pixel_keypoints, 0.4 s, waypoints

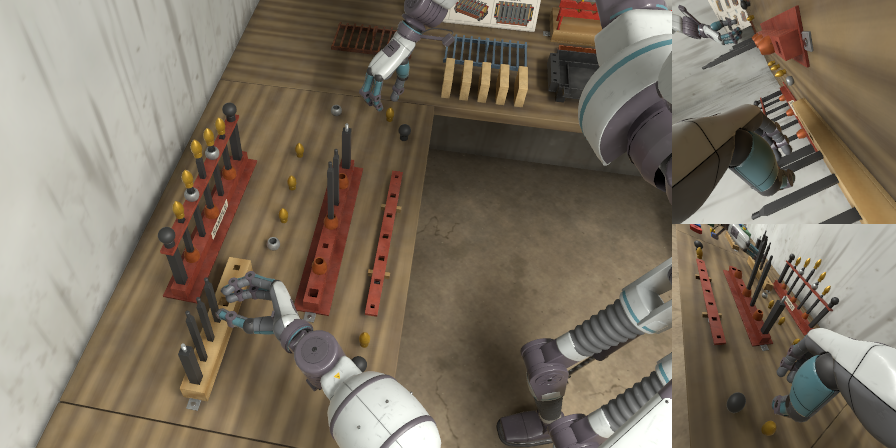R 130 -328 1634, 0 63 78, -86 40 -32, 34, tips 21 31 153, 33 85 155, 9 85 155. L -212 159 1242, -96 -2 27, -19 76 -62, 25, tips 21 -35 153, 34 -80 155, 9 -81 155. Camera 1172, 0 -63 -77

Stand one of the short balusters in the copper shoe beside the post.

R551255500558306501539318499t500500500i500500500m500501500 L437619503378626504384602501t500500500i500501500m500500500
